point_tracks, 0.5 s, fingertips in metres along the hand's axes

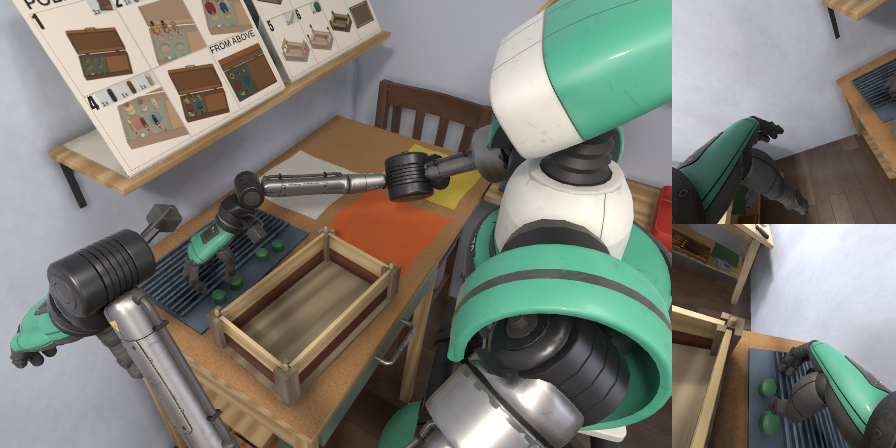R -254 120 968, 1 76 65, -91 28 -32, 39, tips 15 19 124, 23 73 125, 6 73 125, -10 40 66, -21 39 59. L -287 155 548, 0 76 65, 94 22 -25, 96, tips 15 12 123, 21 -106 124, 4 -106 125, -13 -107 122, -28 -104 102. Base. Camera 1585, 0 -76 -65
0: (203.0, 238.0, 0.890)
1: (227.7, 276.0, 0.977)
2: (200.0, 284.9, 0.958)
3 thumb: (0.015, 0.019, 0.124)
4 index: (0.023, 0.073, 0.125)
5 middle: (0.006, 0.073, 0.125)
6 ring: (-0.010, 0.040, 0.066)
7 little: (-0.021, 0.039, 0.059)
10: (53.5, 286.0, 0.470)
11: (134.1, 368.3, 0.534)
12: (54.8, 340.2, 0.563)
13 thumb: (0.015, 0.012, 0.123)
14 index: (0.021, -0.106, 0.124)
15 middle: (0.004, -0.106, 0.125)
16 ring: (-0.013, -0.107, 0.122)
17 little: (-0.028, -0.104, 0.102)
base: (0.000, 0.000, 0.000)

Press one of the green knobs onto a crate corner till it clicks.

0: (204.8, 242.1, 0.897)
1: (229.3, 279.4, 0.984)
2: (200.6, 288.5, 0.964)
4 index: (0.024, 0.075, 0.125)
5 middle: (0.006, 0.075, 0.125)
6 ring: (-0.011, 0.040, 0.066)
10: (53.5, 285.9, 0.470)
11: (134.1, 368.2, 0.534)
12: (54.8, 340.1, 0.563)
